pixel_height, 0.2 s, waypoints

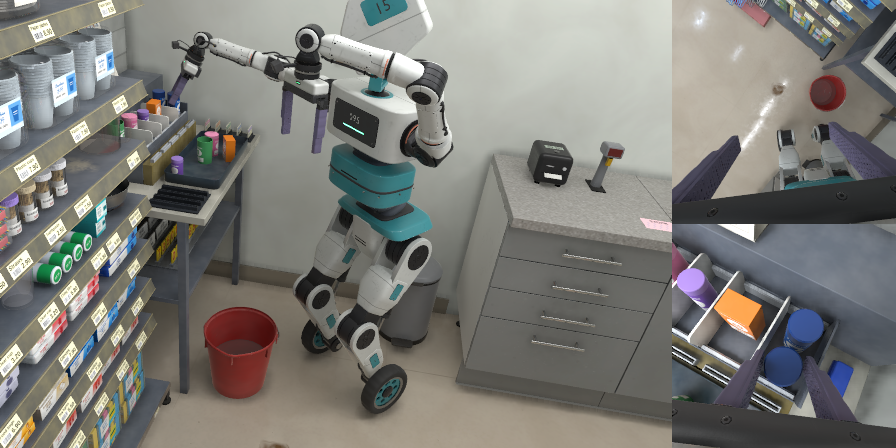R -551 774 2228, -44 89 -11, -24 0 97, 58. L -25 571 1444, 0 100 0, -62 0 78, 128. Base. Camera 952, 6 49 87, 99 -12 0

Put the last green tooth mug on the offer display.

R171090208500499500514 B500500500
